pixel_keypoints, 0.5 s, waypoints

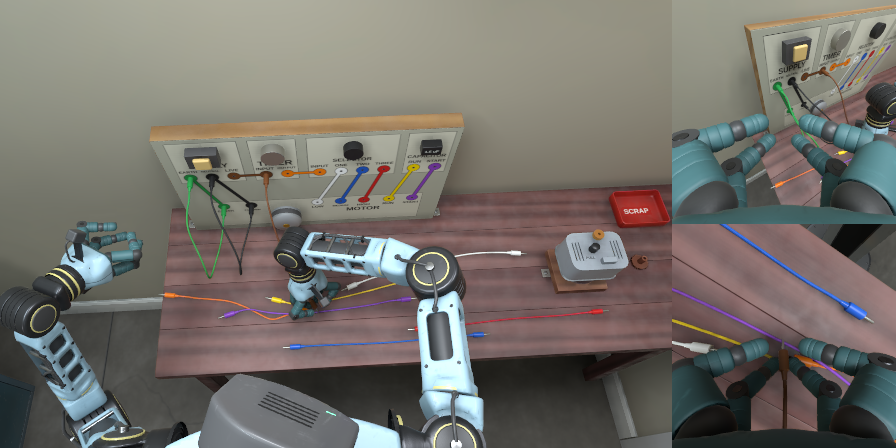R -48 194 1209, 17 66 74, -82 51 -27, 25, tips 19 -21 109, 19 21 110, -19 11 132, -19 -11 132. L -386 19 955, 40 -53 75, 89 40 -20, 25, tips 19 20 109, 19 -21 109, -19 -17 131, -19 16 131. Base. Camera 1996, 0 -46 -89

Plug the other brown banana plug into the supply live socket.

R466557477483595481463609482t500500500i500500500m500488494r500515493 L244571500302520501285508500t500499499i500500500m500500500r500500500 B500500500
